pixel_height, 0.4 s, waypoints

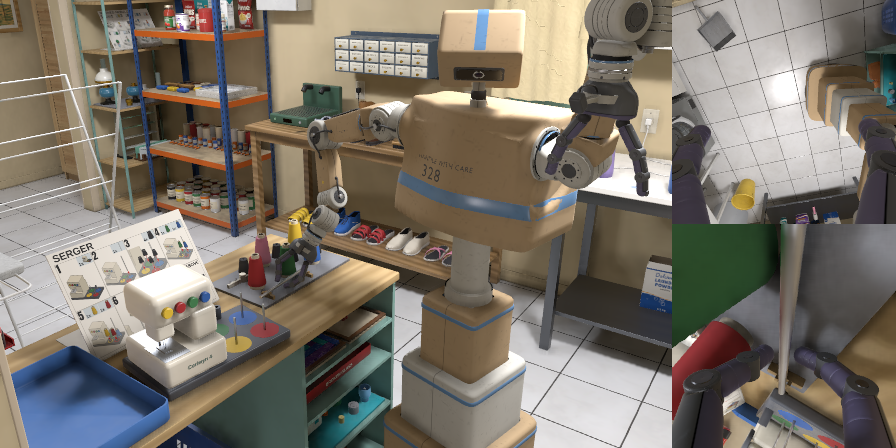R -180 873 1726, -58 78 -23, 77 42 -47, 17, tips 0 -17 146, 0 17 146. L 396 292 919, 0 100 0, -65 0 76, 126, tips 0 75 146, 0 -74 147. Base. Camera 906, -1 37 93, 100 2 0

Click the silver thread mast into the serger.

R282280033500500500492t500505500i500496500 L594175614500500500500 B500500500
